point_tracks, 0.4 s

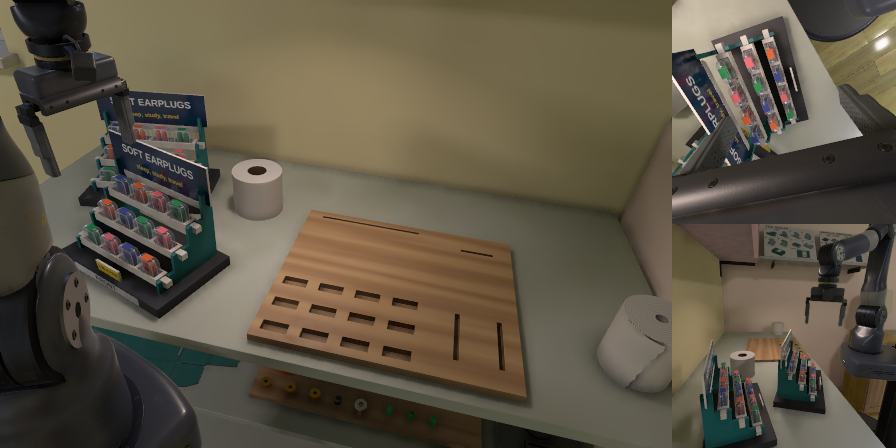R -343 -104 653, -3 81 58, -53 48 -70, 110. Base. Camera 1320, 5 -81 -58
0: (64.4, 62.3, 0.583)
1: (129.6, 132.9, 0.699)
2: (46.6, 167.3, 0.608)
base: (0.000, 0.000, 0.000)

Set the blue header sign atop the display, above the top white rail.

done
